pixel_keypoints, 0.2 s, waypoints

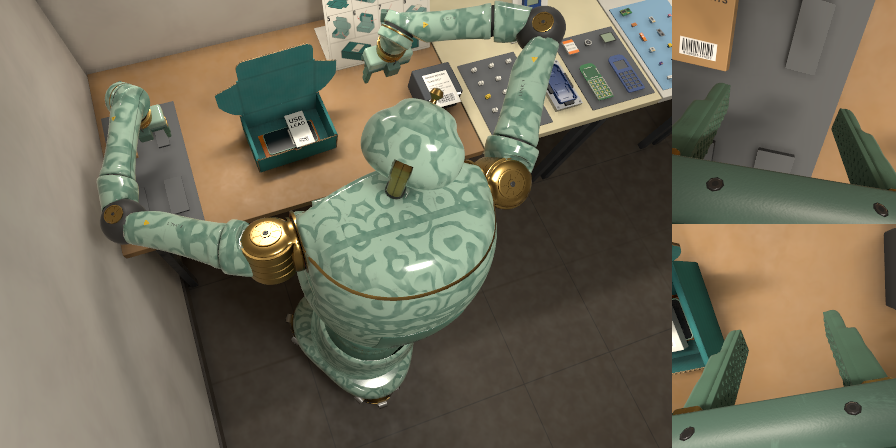R 111 -389 1273, -13 17 98, 93 -32 18, 60. L -490 -231 1294, -12 20 97, 94 -30 18, 80. Base. Camera 2046, 4 -36 -93

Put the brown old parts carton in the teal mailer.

R552241500527282500555270500 L285339511318358509281374511 B500500500
